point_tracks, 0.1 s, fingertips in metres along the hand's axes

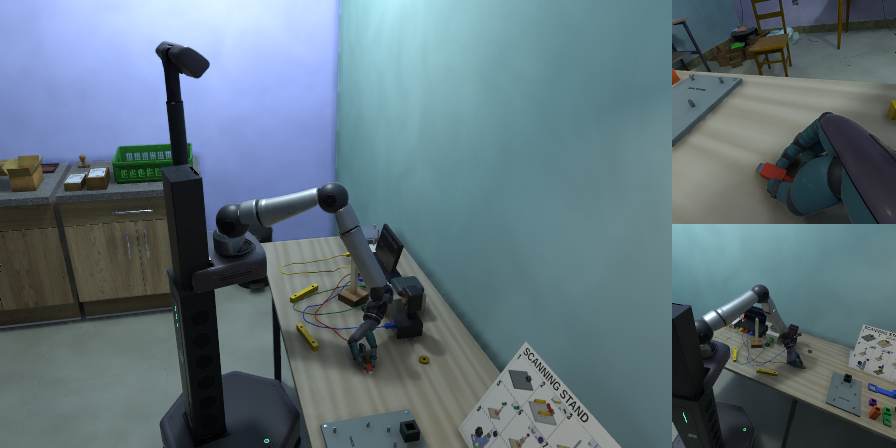R 96 426 1633, 24 92 -31, -93 14 -33, 3, tips 16 33 124, 16 59 125, 6 44 68, -10 40 59, -21 40 54. Base. Camera 1096, 2 -90 -43
0: (356.6, 324.7, 1.670)
1: (370.2, 362.5, 1.637)
2: (363.2, 364.3, 1.629)
3 thumb: (0.016, 0.033, 0.124)
4 index: (0.016, 0.059, 0.125)
5 middle: (0.006, 0.044, 0.068)
6 ring: (-0.010, 0.040, 0.059)
7 little: (-0.021, 0.040, 0.054)
base: (0.000, 0.000, 0.000)

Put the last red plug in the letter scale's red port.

0: (356.4, 322.4, 1.667)
1: (369.6, 360.3, 1.633)
2: (363.6, 361.8, 1.627)
3 thumb: (0.019, 0.064, 0.110)
4 index: (0.022, 0.029, 0.110)
5 middle: (0.006, 0.044, 0.066)
6 ring: (-0.010, 0.041, 0.058)
7 little: (-0.021, 0.040, 0.053)
base: (0.000, 0.000, 0.001)
